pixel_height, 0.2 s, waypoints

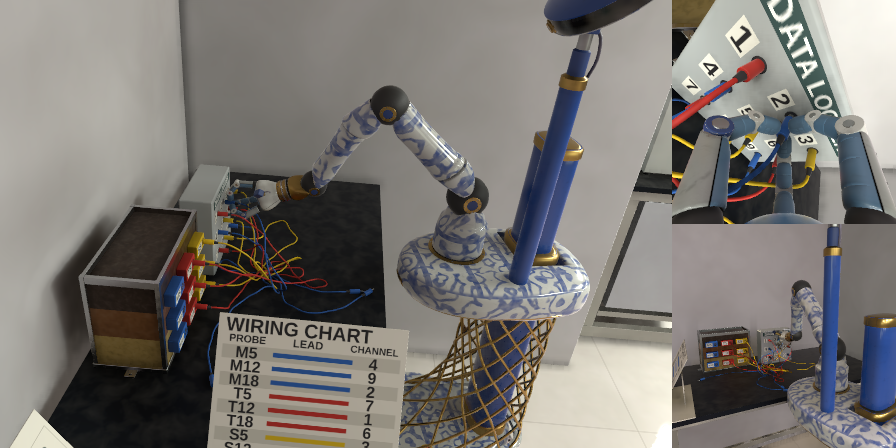R -242 823 1489, -94 34 3, -14 -47 87, 11, tips 0 -13 133, 12 7 133, -12 7 134. Base. Camera 990, 4 50 86, 100 -7 0

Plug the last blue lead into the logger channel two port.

R229203167500500500489t500506496i491495494m509495493 B500500500
